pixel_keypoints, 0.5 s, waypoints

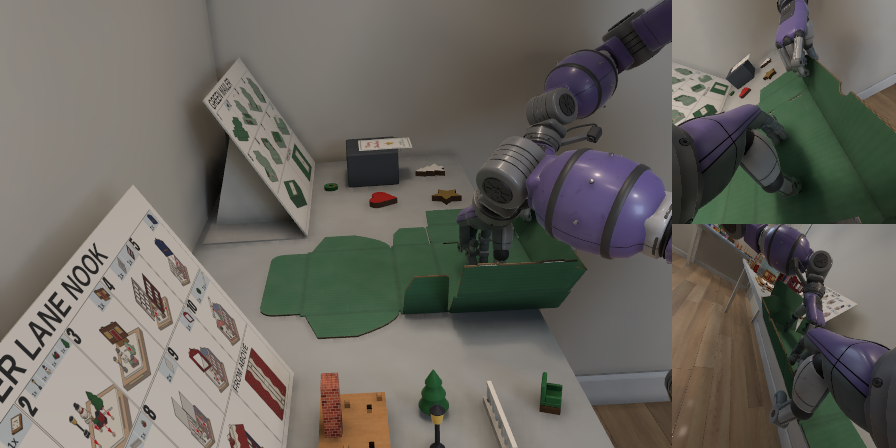R 336 -2 1116, -8 98 17, -52 11 -85, 28, tips 16 17 107, 16 77 107, 6 44 74, -10 40 66. L 230 71 982, 5 91 40, 14 39 -91, 65, tips 15 -7 124, 23 -86 125, 6 -86 125, -10 -40 66. Base. Camera 1273, -7 -91 -40

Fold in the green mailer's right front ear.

R678376490675478490673484485t500500500i500500500m500500500r500500499 L654473504662603501642562505t500500500i500498501m501497501r500500500 B500500500
